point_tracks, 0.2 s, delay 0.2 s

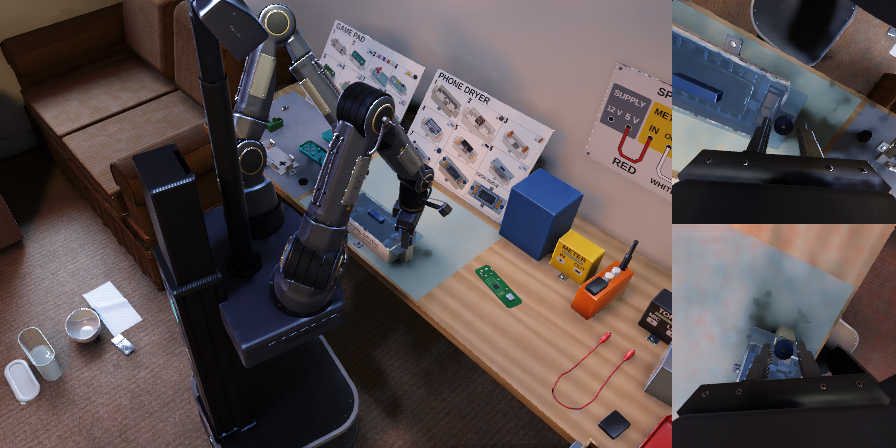R 190 39 1581, 0 70 71, -38 66 -65, 36. L 32 -92 1711, 0 70 71, -88 -34 34, 36. Base. Camera 2010, 0 -70 -71
0: (410.7, 204.7, 1.496)
1: (409.7, 230.6, 1.599)
2: (403.3, 244.7, 1.563)
10: (346.8, 158.3, 1.625)
11: (337.7, 187.7, 1.720)
12: (355.0, 194.0, 1.702)
base: (0.000, 0.000, 0.000)

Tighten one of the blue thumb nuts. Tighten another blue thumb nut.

0: (411.9, 191.1, 1.464)
1: (410.9, 218.4, 1.567)
2: (404.4, 232.5, 1.531)
10: (346.8, 145.4, 1.593)
11: (337.6, 176.0, 1.688)
12: (355.2, 182.3, 1.669)
